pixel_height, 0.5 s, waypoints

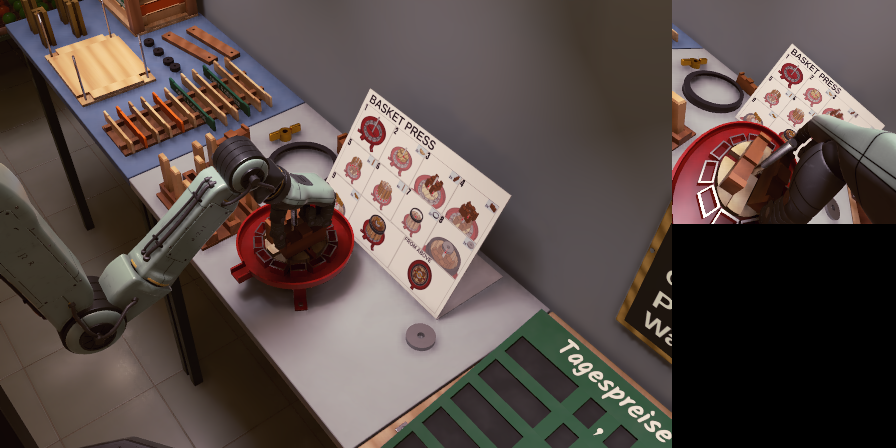R -55 970 927, 1 100 -2, 80 1 60, 58, tips 20 4 149, 20 107 150, 8 54 75, -14 52 68. Base. Camera 1103, 0 72 70, 100 0 0

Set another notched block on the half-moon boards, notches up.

R301228127488500491484t501516500i501486501m500499501r500500500 B500500500
